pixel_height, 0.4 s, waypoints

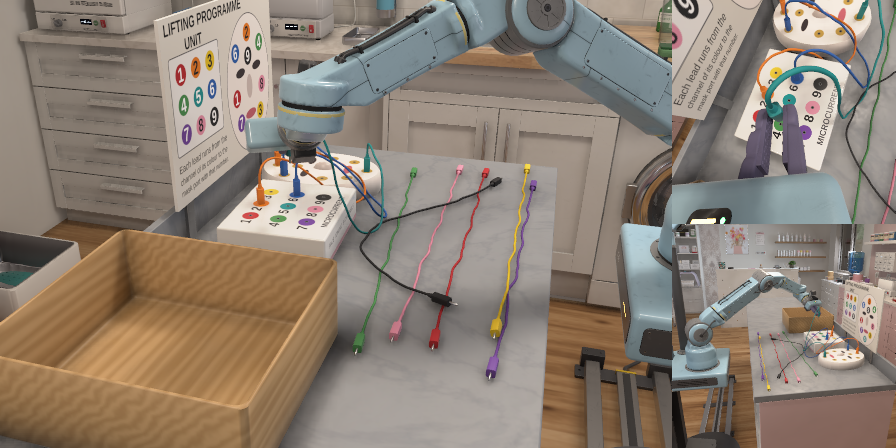R -65 366 1020, -18 58 80, 98 0 22, 12. Base. Camera 554, 0 44 90, 100 0 0

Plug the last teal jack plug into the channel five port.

R289141182500500500488
